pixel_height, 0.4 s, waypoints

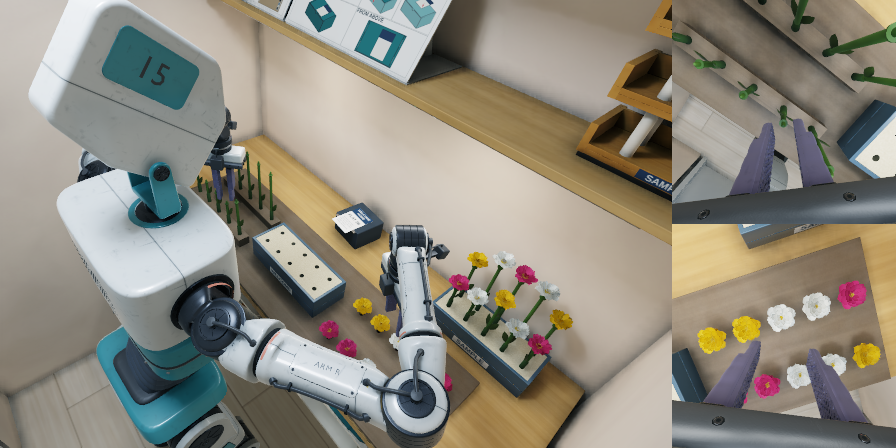R 209 774 524, 10 99 1, 25 -1 -97, 58. L -264 792 947, 0 100 0, 100 0 -7, 24. Base. Camera 945, 6 68 73, 100 -9 0

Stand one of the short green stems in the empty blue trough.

R442369094502531493500 L225194153500500500500 B500500500
